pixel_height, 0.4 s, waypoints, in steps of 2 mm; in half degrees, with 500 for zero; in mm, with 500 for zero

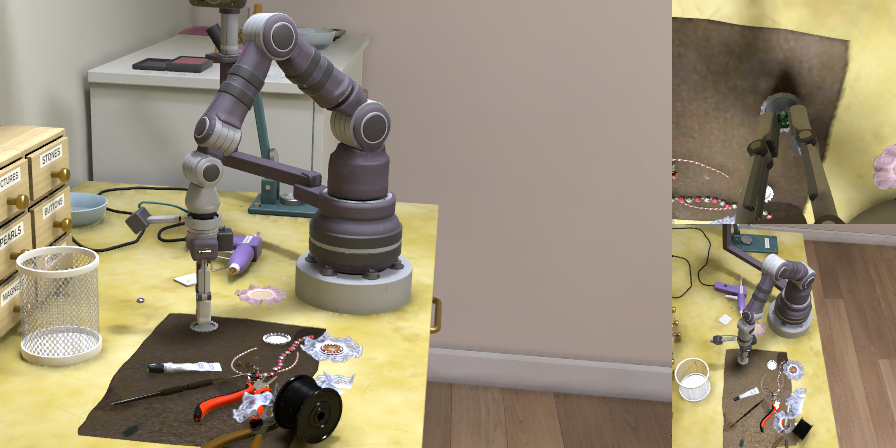R -155 495 1215, 0 100 0, -22 0 98, 9. Camera 1337, 1 29 96, 100 -4 0

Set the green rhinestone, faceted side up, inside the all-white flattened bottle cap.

R203312418500500500515
